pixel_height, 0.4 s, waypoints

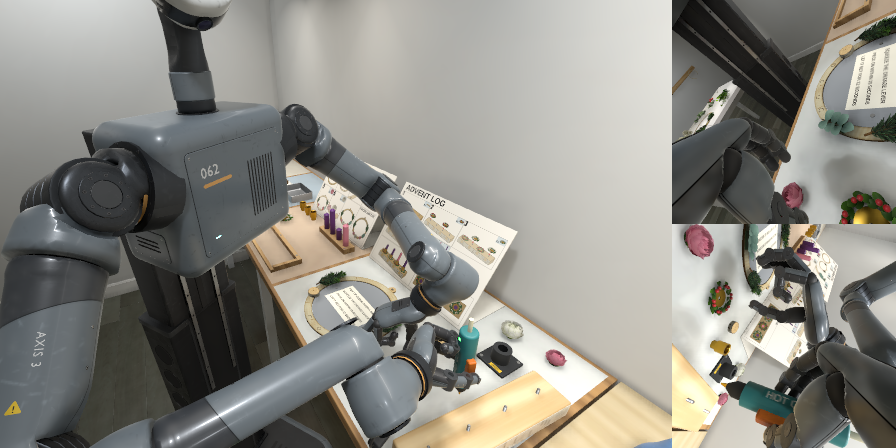R 206 472 384, 91 40 11, -12 0 99, 34, tips 16 19 124, 26 70 125, 6 68 125, -13 41 61. L 109 575 519, -2 99 -11, 98 0 -20, 55, tips 17 -11 124, 27 -83 125, 6 -83 125, -13 -41 66. Base. Camera 680, -1 47 88, 100 1 0

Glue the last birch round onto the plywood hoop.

R460364210500500500485t500508499i500496499m500495498r500500500 L389344107500500500501t500500500i500499500m500500500r500500500 B500500527
